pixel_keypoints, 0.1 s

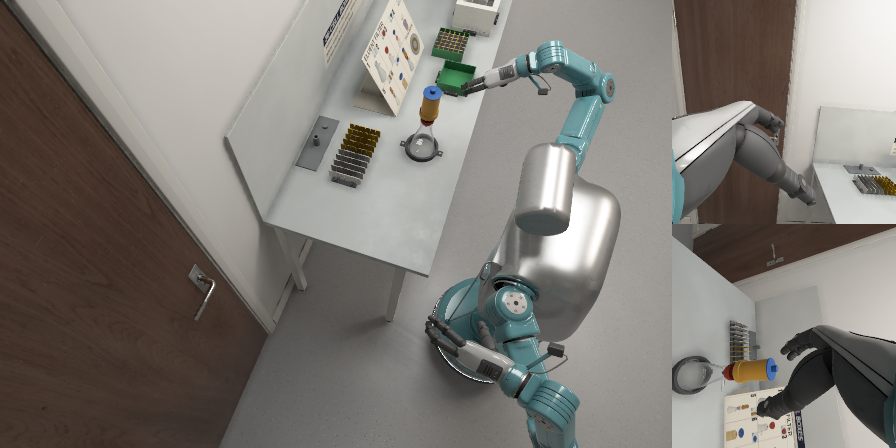R 443 -425 1398, -30 -2 95, -93 25 -28, 80, tips 15 -1 124, 24 94 125, 7 94 125. L 252 207 929, -19 -46 87, 95 12 27, 96, tips 15 12 123, 21 -106 124, 4 -106 125. Base. Camera 2262, -5 -45 -89

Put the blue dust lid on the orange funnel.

done
